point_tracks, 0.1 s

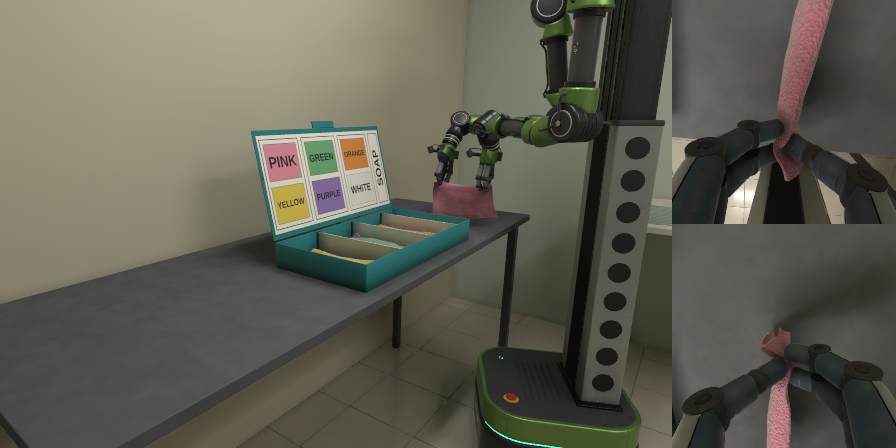R 407 -162 1762, -12 93 34, 63 -20 75, 0, tips 0 -5 141, 12 9 145, -12 10 144. L 534 -130 1631, -8 96 27, 63 -16 76, 0, tips 0 8 142, 12 -9 144, -12 -8 144. Base. Camera 399, 0 -97 -23
0: (446.0, 150.9, 1.721)
1: (438.6, 181.7, 1.755)
2: (440.9, 181.0, 1.770)
3: (0.000, -0.005, 0.141)
4: (0.012, 0.009, 0.145)
5: (-0.012, 0.010, 0.144)
10: (489.2, 153.3, 1.598)
11: (484.6, 186.4, 1.638)
12: (482.5, 187.0, 1.623)
13: (0.000, 0.008, 0.142)
14: (0.012, -0.009, 0.144)
15: (-0.012, -0.008, 0.144)
base: (0.000, 0.000, 0.000)

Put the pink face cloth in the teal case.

0: (445.5, 143.2, 1.701)
1: (436.9, 174.1, 1.737)
2: (439.3, 173.5, 1.752)
3: (0.000, 0.014, 0.129)
4: (0.012, -0.009, 0.136)
5: (-0.012, -0.007, 0.136)
10: (489.0, 144.7, 1.582)
11: (483.7, 178.2, 1.624)
12: (481.6, 178.8, 1.609)
13: (0.000, -0.014, 0.129)
14: (0.012, 0.009, 0.135)
15: (-0.012, 0.010, 0.135)
